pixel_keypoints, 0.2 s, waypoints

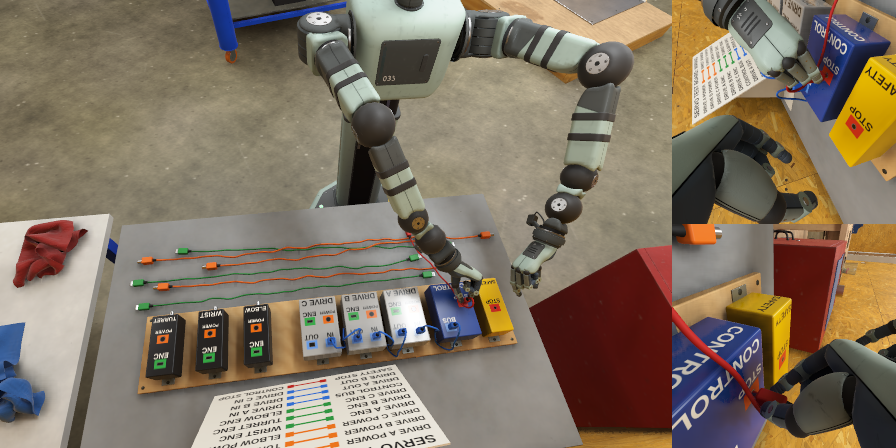R 328 188 898, 7 95 30, 99 -11 9, 1, tips 11 31 104, 13 50 106, 5 38 53, -8 36 47. L 451 151 835, 23 90 36, 92 -33 23, 20, tips 12 -16 104, 12 -63 106, 5 -36 62, -8 -34 56. Base. Camera 1778, 4 -49 -87

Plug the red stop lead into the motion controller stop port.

R625547510620611512625610511t505527486i506471485m500500499r500499501 L686527500696589501681600500t500501500i500499500m500500500r500500500 B500500500
